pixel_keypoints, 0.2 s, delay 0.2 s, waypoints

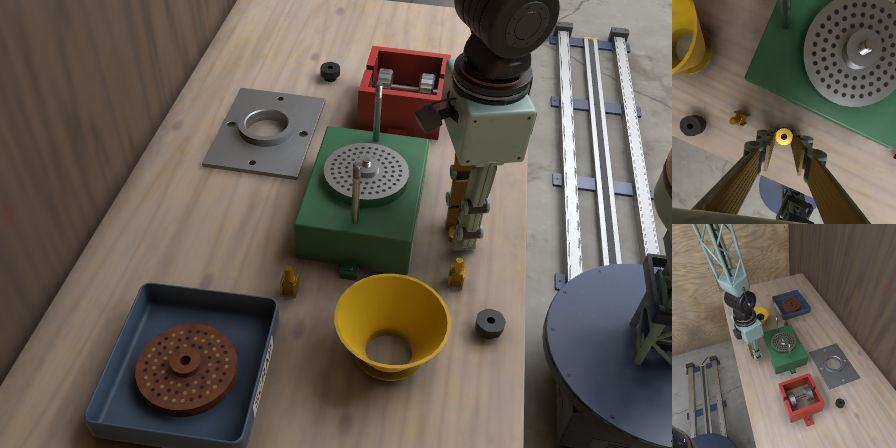R 179 2 989, -1 70 72, -11 -71 69, 30. Camera 1555, 1 -70 -72

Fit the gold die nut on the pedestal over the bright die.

R634336447624457456618430447
